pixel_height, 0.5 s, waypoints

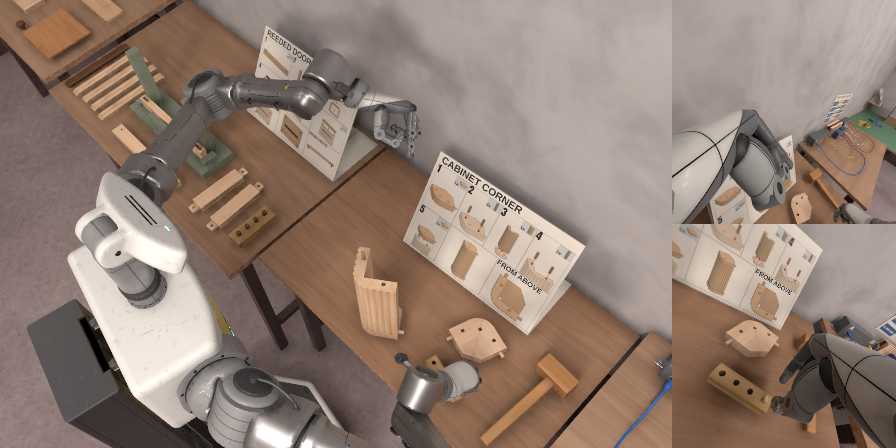R 129 1476 449, 0 100 0, 89 0 46, 11, tips 15 32 134, 17 70 136, 7 47 80, -11 44 71. L 44 1052 810, 25 64 -72, -95 0 -32, 0, tips 22 -47 87, 19 -51 134, 7 -47 80, -11 -43 72. Camera 1572, -9 85 52, 99 10 0

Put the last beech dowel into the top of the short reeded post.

R453392043500501499501t500500500i500500500m500500500r500500500 L407151519t500500501i500499501m500500500r500500500
